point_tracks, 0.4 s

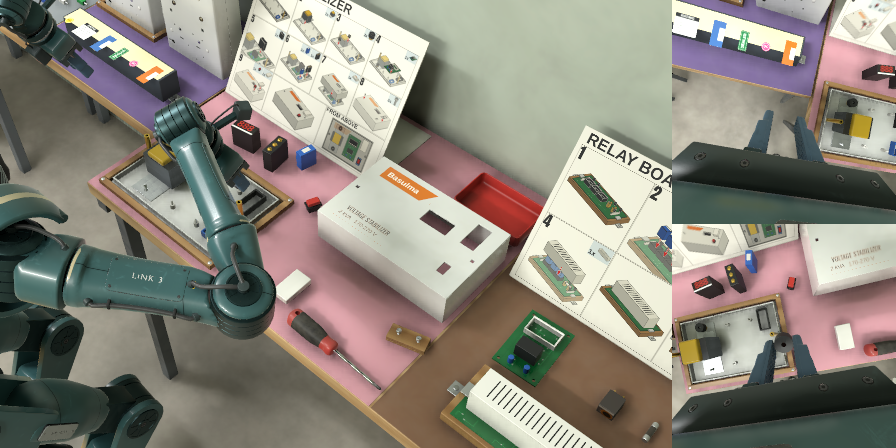R -171 -77 1436, 29 35 89, 74 50 -44, 25. L -494 -304 1627, 30 35 89, 74 50 -45, 30. Base. Camera 1214, 0 -65 -76
0: (204.5, 147.4, 1.329)
1: (225.5, 171.7, 1.446)
2: (243.7, 184.4, 1.426)
10: (41.2, 30.8, 1.520)
11: (86.9, 70.7, 1.616)
12: (71.2, 59.7, 1.638)
base: (0.000, 0.000, 0.000)

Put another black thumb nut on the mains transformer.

0: (203.8, 146.6, 1.329)
1: (228.1, 174.2, 1.442)
2: (236.9, 179.4, 1.433)
10: (41.1, 30.8, 1.520)
11: (86.8, 70.7, 1.615)
12: (71.0, 59.7, 1.638)
